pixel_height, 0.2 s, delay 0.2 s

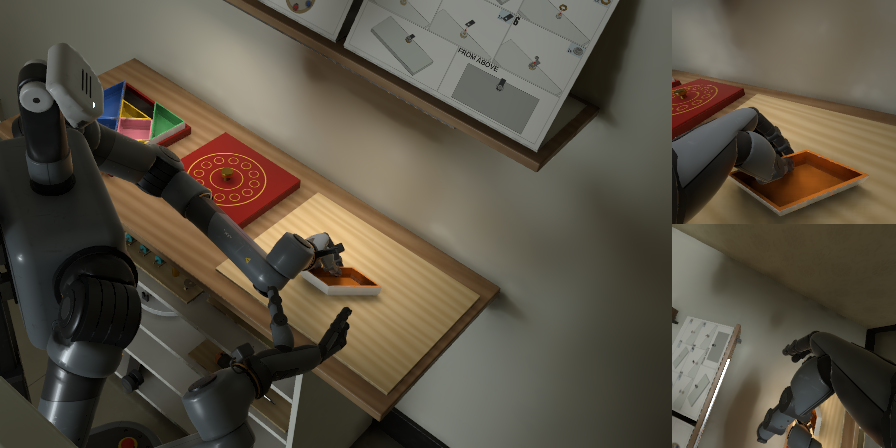R 74 993 835, 11 -13 99, 95 31 -7, 96, tips 17 -13 122, 29 106 123, 6 107 125, -18 107 121. L 161 1361 1262, 54 84 5, 10 -1 -99, 0, tips 17 -38 123, 24 -53 124, 6 -54 124, -13 -40 66. Base. Camera 1399, 8 69 71, 99 -12 0

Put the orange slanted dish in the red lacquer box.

R307305406 L338256075500504500500t504473487i499516493m500514492r500500496 B500500500
